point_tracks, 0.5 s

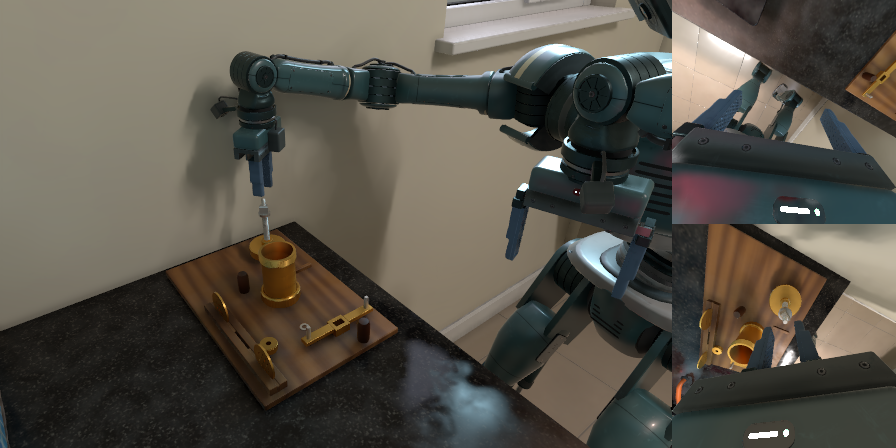R -139 -74 897, -1 85 52, 27 -50 82, 30. L 269 49 560, 0 85 52, -79 -32 52, 110. Base. Camera 586, -1 -85 -52
0: (256.7, 123.0, 0.834)
1: (256.3, 189.9, 0.877)
2: (266.8, 178.5, 0.917)
10: (591.2, 172.5, 0.497)
11: (508.6, 246.2, 0.594)
12: (624.0, 286.1, 0.526)
base: (0.000, 0.000, 0.000)

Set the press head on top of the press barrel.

0: (256.1, 124.5, 0.835)
1: (259.9, 191.5, 0.877)
2: (263.1, 179.5, 0.919)
10: (591.0, 172.5, 0.497)
11: (508.5, 246.1, 0.594)
12: (623.9, 286.0, 0.526)
